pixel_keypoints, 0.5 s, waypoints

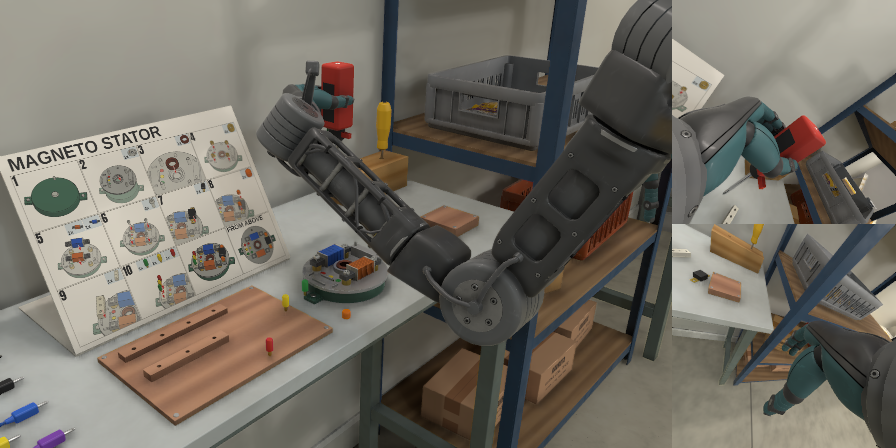R 503 -37 1113, -1 91 41, -27 -39 88, 86, tips 15 -4 125, 24 97 125, 6 98 125, -10 40 66. L -2 -212 1092, 69 -18 70, 72 30 -63, 36, tips 15 -21 124, 21 -71 125, 4 -72 125, -13 -72 122. Base. Camera 529, 1 -91 -41

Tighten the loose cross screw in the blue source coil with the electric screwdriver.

R804366500810483502771451498t500500500i501500500m500500500r500500500 L420351392490346403471337397t502464487i499521493m501512496r500506498 B500500500
